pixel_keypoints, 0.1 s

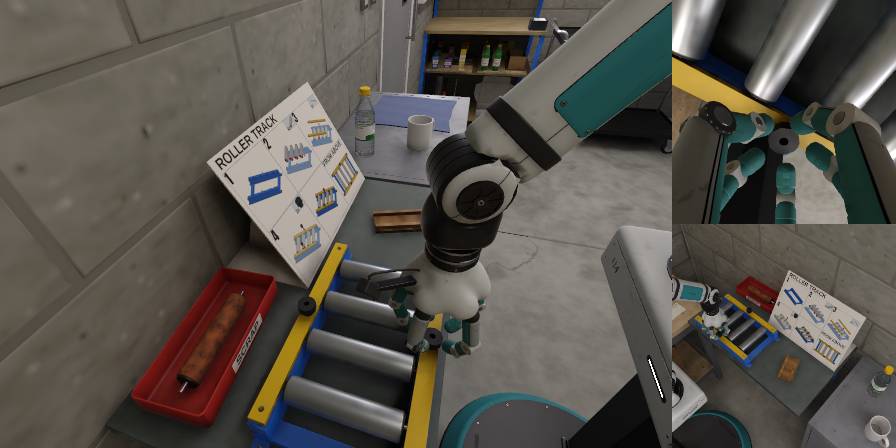R 139 151 487, 5 78 63, 67 -49 55, 39, tips 0 -28 146, 25 -11 146, 19 20 146, -14 23 146, -26 -6 146. Base. Camera 527, -5 -77 -63

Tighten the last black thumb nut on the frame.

R613536463579658453609605485t500488501i513498501m505513500r491509501l489495501
